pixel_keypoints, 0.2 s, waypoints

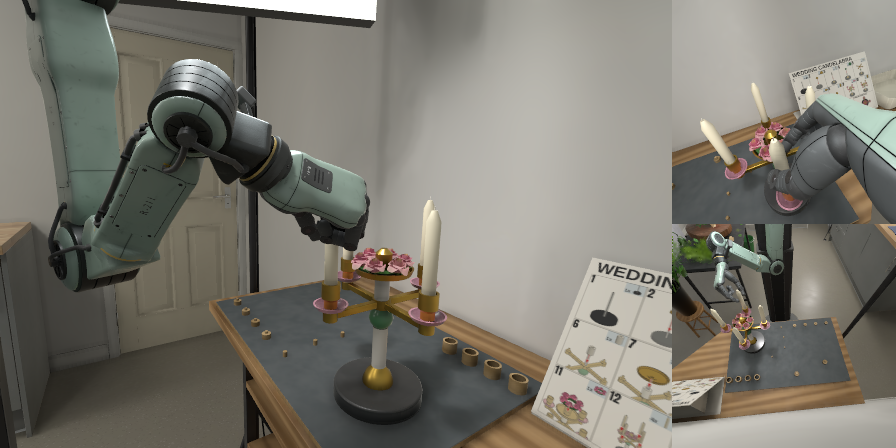R -5 13 522, 1 57 82, 100 3 -4, 16, tips 20 31 148, 20 81 150, 8 52 87, -13 48 78. Base. Camera 1277, 3 -98 -18

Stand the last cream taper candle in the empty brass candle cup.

R494418503485500502505502503t500500500i500500500m500500502r500500502 B500500500
